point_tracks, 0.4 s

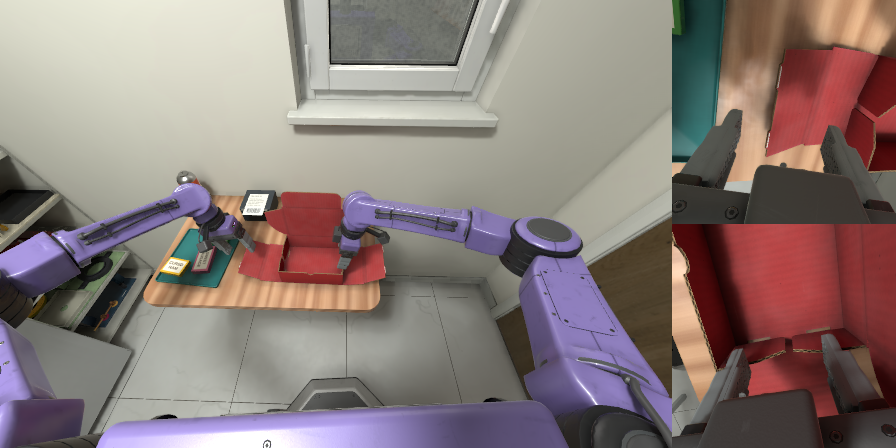R 21 94 702, -17 62 76, 5 -77 64, 67. L -298 74 706, 23 63 74, 97 -11 -21, 74. Base. Camera 673, 0 -64 -77
0: (350.7, 230.1, 0.611)
1: (341.4, 266.0, 0.675)
2: (342.2, 241.9, 0.730)
10: (214.5, 222.4, 0.617)
11: (252.2, 245.6, 0.696)
12: (225.4, 248.4, 0.715)
base: (0.000, 0.000, 0.000)

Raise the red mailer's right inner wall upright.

0: (350.6, 231.6, 0.619)
1: (341.5, 267.1, 0.682)
2: (342.4, 243.2, 0.738)
10: (244.9, 219.0, 0.604)
11: (280.4, 243.1, 0.681)
12: (252.7, 246.2, 0.702)
